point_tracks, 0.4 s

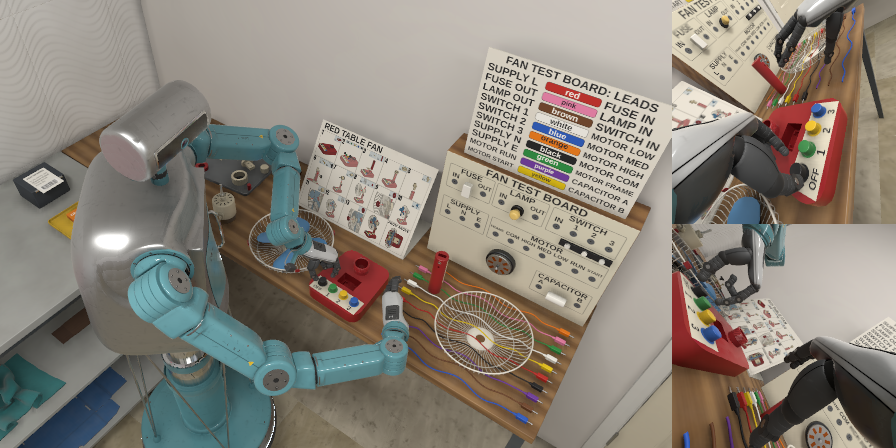R 163 213 1467, 29 4 96, -9 -99 7, 96, tips 15 -12 123, 21 106 124, 4 106 125. L -33 147 1558, -1 70 71, -97 17 -18, 20, tips 15 -22 125, 15 -71 126, 6 -43 74. Base. Camera 1281, 2 -70 -71
0: (387.2, 306.9, 1.352)
1: (398.1, 323.9, 1.463)
2: (393.7, 280.5, 1.471)
3: (0.015, -0.012, 0.123)
4: (0.021, 0.106, 0.124)
5: (0.004, 0.106, 0.125)
10: (323.3, 246.3, 1.472)
11: (316.7, 275.8, 1.554)
12: (330.4, 273.2, 1.561)
13: (0.015, -0.022, 0.125)
14: (0.015, -0.071, 0.126)
15: (0.006, -0.043, 0.074)
base: (0.000, 0.000, 0.000)

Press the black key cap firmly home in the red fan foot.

0: (387.2, 306.9, 1.352)
1: (398.0, 323.9, 1.463)
2: (393.7, 280.5, 1.471)
10: (322.3, 249.2, 1.484)
11: (315.3, 278.5, 1.565)
12: (328.8, 276.0, 1.573)
13: (0.015, -0.023, 0.125)
15: (0.006, -0.044, 0.074)
